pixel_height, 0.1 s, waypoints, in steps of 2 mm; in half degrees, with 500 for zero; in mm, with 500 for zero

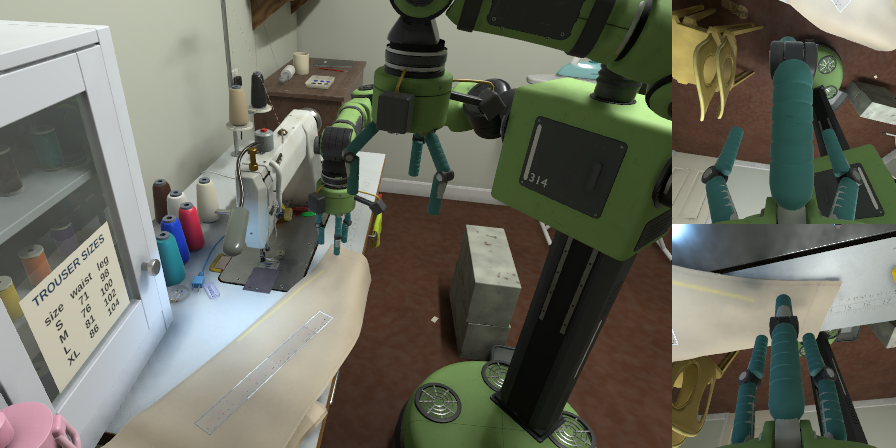R 13 548 814, -1 100 0, -19 0 98, 46. L 86 251 484, 0 100 0, -56 0 83, 102. Camera 1371, 2 52 85, 100 -3 0

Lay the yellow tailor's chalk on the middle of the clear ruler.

R336222407501494500499 L398192560500500500500
